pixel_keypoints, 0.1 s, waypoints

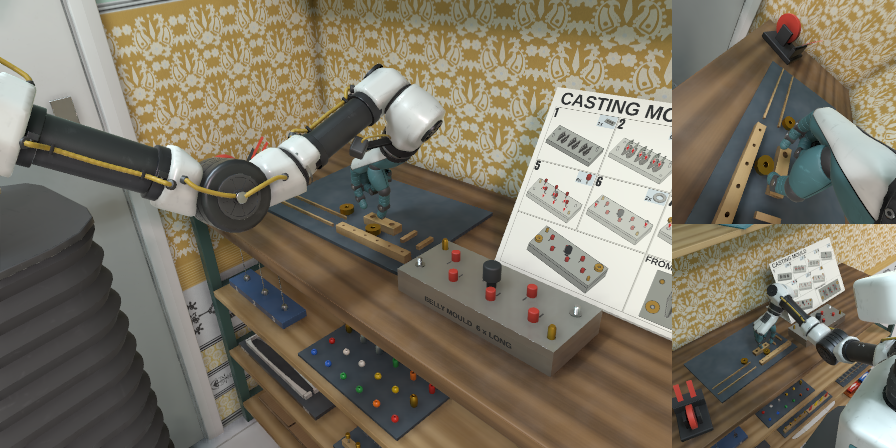R 66 -32 987, 8 86 51, -59 -37 72, 21, tips 15 21 124, 15 70 125, 7 44 73, -10 40 65, -22 39 59. Base. Camera 522, -10 -87 -48

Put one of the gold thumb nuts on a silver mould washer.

R531387501543483499527470503t500500500i500503500m499500500r500501500l501500501 B501500500
